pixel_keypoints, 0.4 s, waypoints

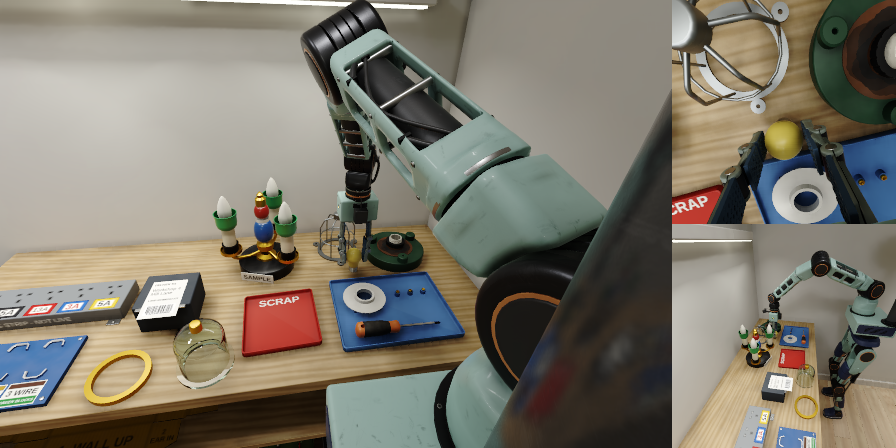R 50 84 879, -2 86 52, 99 -6 15, 47. Base. Camera 580, 2 -86 -51

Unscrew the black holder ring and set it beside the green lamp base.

R519487499503545498531541500 B500500500
